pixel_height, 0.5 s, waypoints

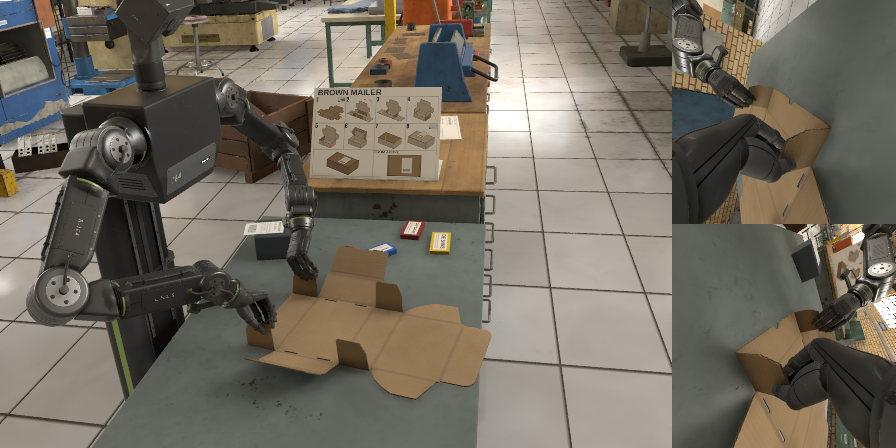R -217 840 1245, 42 89 -17, 27 6 96, 0, tips 13 33 103, 17 44 106, 4 42 104, -10 40 103, -24 40 92. L -122 839 1469, 42 89 -18, 50 -6 86, 0, tips 14 -35 104, 19 -46 105, 3 -44 105, -11 -41 103, -23 -42 92. Base. Camera 900, -3 43 90, 100 6 0

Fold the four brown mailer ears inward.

R267327062509500522500t503530483i498478489m500491496r501495497l500500500 L313275061509500522501t504469481i498519491m500510495r501506497l500500500 B500500500
